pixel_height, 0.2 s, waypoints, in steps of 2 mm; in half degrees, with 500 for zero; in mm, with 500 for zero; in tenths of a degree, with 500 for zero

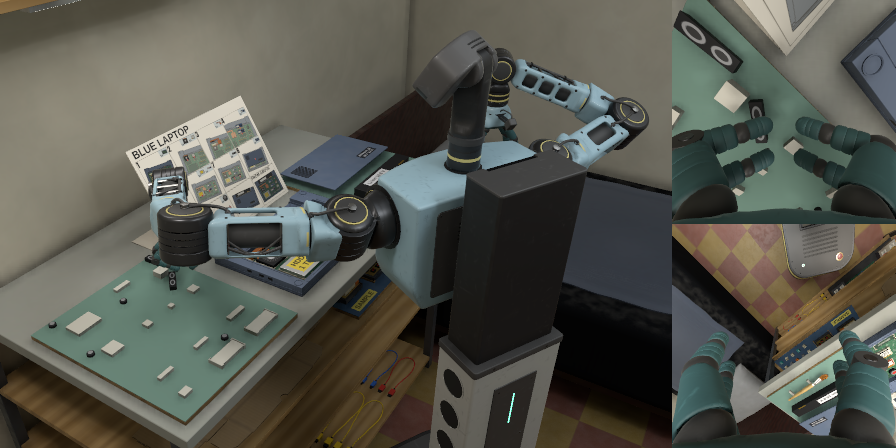R 366 697 1424, 0 100 0, -95 0 -30, 112, tips 19 -66 131, 19 66 131, -19 66 131, -19 -66 131. L -348 874 1205, 1 100 0, 98 -1 20, 19, tips 19 17 109, 19 -17 109, -19 -17 109, -19 18 109. Base. Camera 1740, 0 53 85, 100 0 0

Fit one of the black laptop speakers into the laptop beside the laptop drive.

R487154522r500500500 L171274429500493501501t500499500i500501500m500500500r500499500 B500500500
